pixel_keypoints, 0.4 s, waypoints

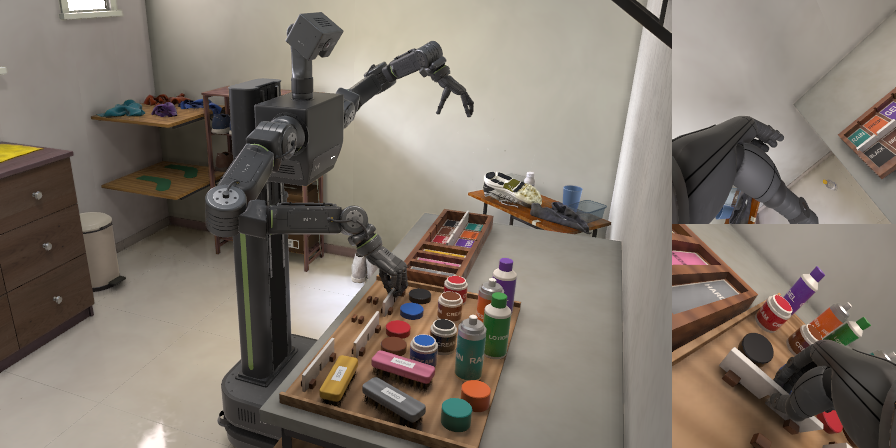R 139 162 1451, 5 94 35, 92 10 -39, 2, tips 13 31 104, 20 45 105, 5 45 105, -8 33 53, -17 33 47. L 379 -358 1938, 0 93 37, -92 -15 36, 81, tips 13 10 103, 18 -89 104, 3 -90 105, -11 -90 102, -24 -88 86. Base. Camera 734, 0 -93 -37

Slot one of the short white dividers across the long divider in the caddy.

R556514496554583496561584497t502513495i498493497m500494497r500500498l500500498 L619276500601331500631335500 B500500500
